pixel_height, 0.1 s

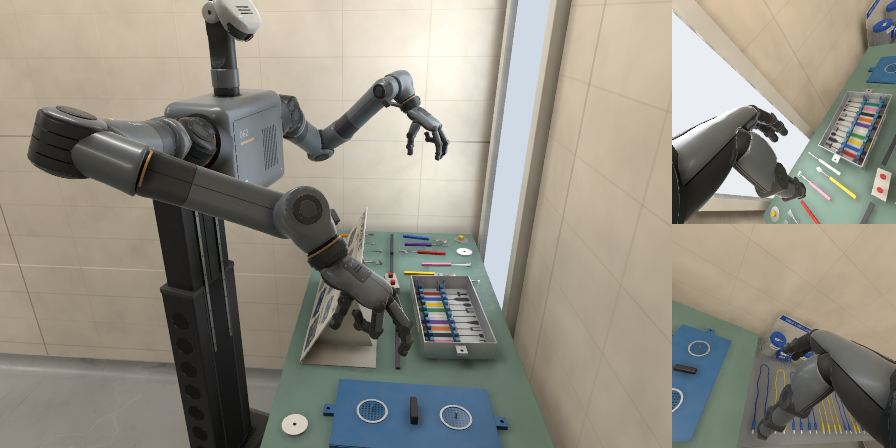R 48 461 617, 0 100 1, 90 0 -45, 96, tips 17 -13 122, 29 106 123, 6 107 125, -13 40 66. L 263 384 1396, 0 100 0, -86 0 51, 74, tips 17 -2 124, 28 -92 125, 6 -93 125, -13 -40 67. Base. Camera 810, 0 40 91, 100 1 0

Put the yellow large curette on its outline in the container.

R369332348t500500500i500500500m500500500r500500500 L424170369500525500481t500489500i499511500m500512500r500500500 B500500500
